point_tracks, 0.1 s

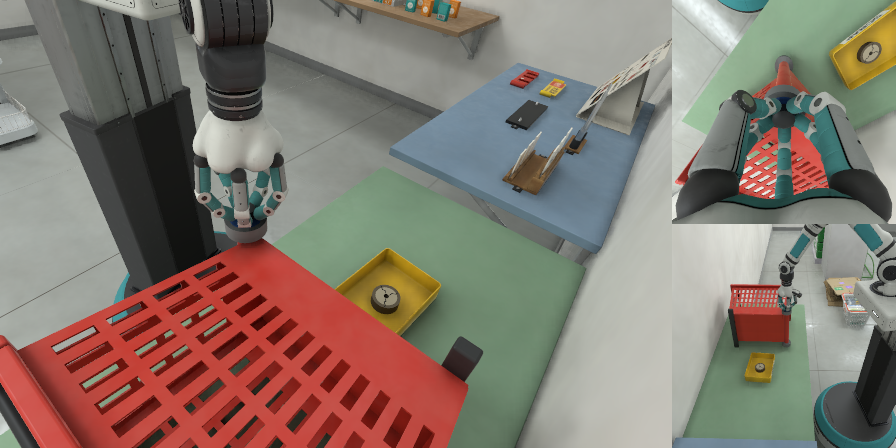R -127 -22 528, -9 73 68, 69 53 -48, 23, tips 0 -19 145, 18 -6 146, 12 15 146, -11 16 146, -19 -6 146. Base. Camera 658, 9 -73 -67
0: (237.2, 130.8, 0.447)
1: (235.7, 199.7, 0.539)
2: (253.3, 215.4, 0.518)
3: (0.000, -0.019, 0.145)
4: (0.018, -0.006, 0.146)
5: (0.012, 0.015, 0.146)
6: (-0.011, 0.016, 0.146)
7: (-0.019, -0.006, 0.146)
base: (0.000, 0.000, 0.000)

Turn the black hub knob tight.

0: (237.6, 129.9, 0.447)
1: (242.8, 200.7, 0.537)
2: (245.4, 213.3, 0.518)
3: (0.000, -0.011, 0.141)
4: (0.004, -0.001, 0.138)
5: (0.002, 0.003, 0.138)
6: (-0.003, 0.004, 0.138)
7: (-0.005, -0.002, 0.138)
